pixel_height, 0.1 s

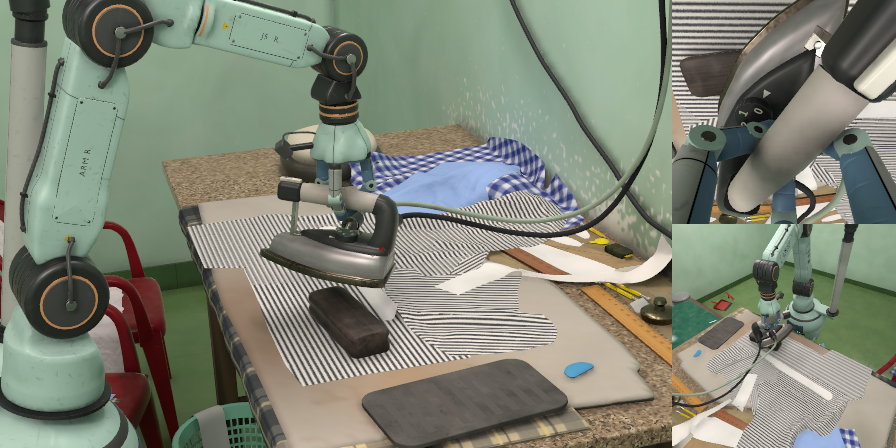R -18 623 1634, 0 100 1, 24 -1 97, 0, tips 0 -11 143, 4 3 140, -5 3 140. Camera 799, -2 37 93, 100 5 0

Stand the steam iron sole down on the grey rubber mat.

R361216183498489498515t500520487i479488481m522488480
